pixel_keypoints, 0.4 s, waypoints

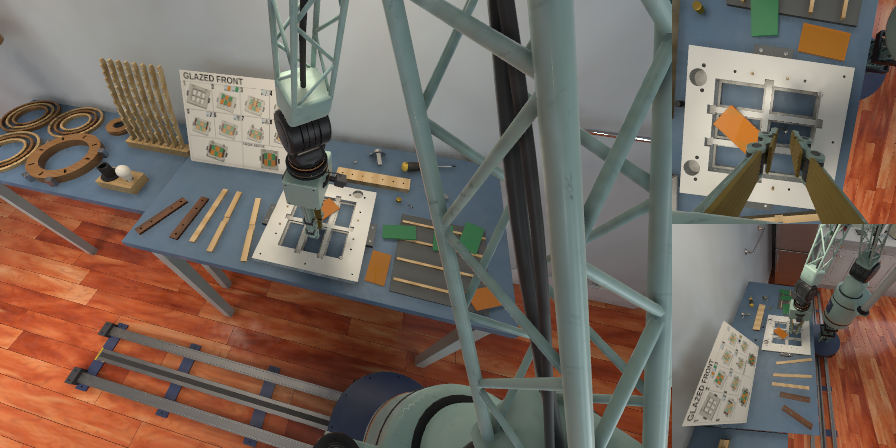R -61 8 798, 1 57 82, -24 80 -55, 25. Base. Camera 1581, 0 -57 -82

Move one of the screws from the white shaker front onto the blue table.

R476467509481494511477516505 B500500500
